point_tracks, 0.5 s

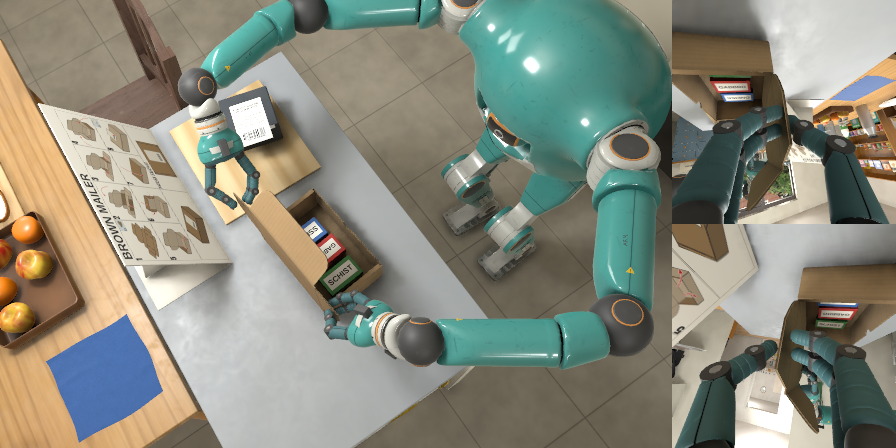R -197 -50 1190, 28 89 35, 87 -39 31, 14, tips 0 -16 143, 12 15 145, -12 15 145. L -5 163 1091, -58 -8 81, -65 65 -40, 0, tips 0 7 145, 12 -8 146, -12 -8 146. Base. Camera 2018, -8 -36 -93
0: (217.8, 143.0, 1.148)
1: (230.7, 201.8, 1.185)
2: (246.0, 195.4, 1.195)
3: (0.000, -0.016, 0.143)
4: (0.012, 0.015, 0.145)
5: (-0.012, 0.015, 0.145)
10: (373.0, 324.6, 0.993)
11: (329.0, 314.4, 1.087)
12: (335.9, 306.7, 1.095)
13: (0.000, 0.007, 0.145)
14: (0.012, -0.008, 0.146)
15: (-0.012, -0.008, 0.146)
base: (0.000, 0.000, 0.000)

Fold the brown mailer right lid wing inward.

0: (219.0, 144.2, 1.149)
1: (232.6, 202.6, 1.186)
2: (246.4, 196.8, 1.196)
3: (0.000, -0.015, 0.145)
4: (0.012, 0.014, 0.147)
5: (-0.012, 0.014, 0.147)
10: (373.2, 324.6, 0.993)
11: (329.0, 314.5, 1.086)
12: (335.9, 306.9, 1.094)
13: (0.000, -0.007, 0.137)
14: (0.012, 0.004, 0.141)
15: (-0.012, 0.003, 0.141)
